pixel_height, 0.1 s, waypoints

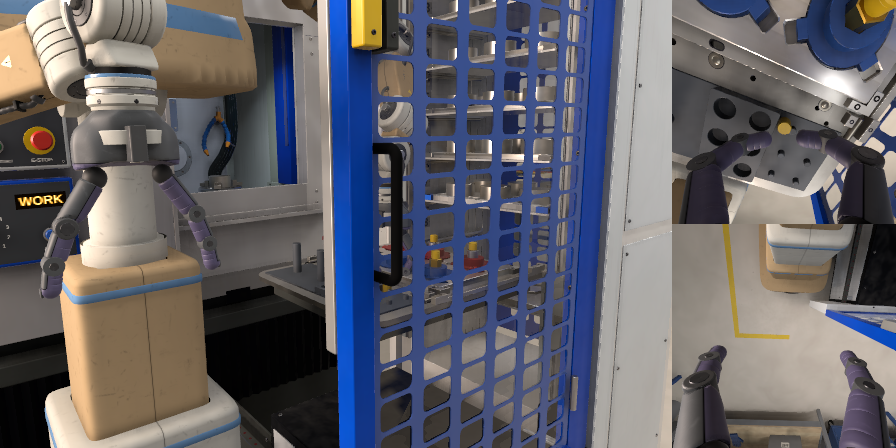R -192 120 471, 0 100 0, 81 0 59, 126, tips 0 -74 146, 0 74 147. L 93 270 947, 0 100 0, 88 0 -48, 24, tips 0 21 130, 0 -20 131. Base. Camera 304, 0 17 99, 100 2 0

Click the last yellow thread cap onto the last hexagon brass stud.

R138267184500500500500 L386276033500500500500t500499500i500501500 B500500500
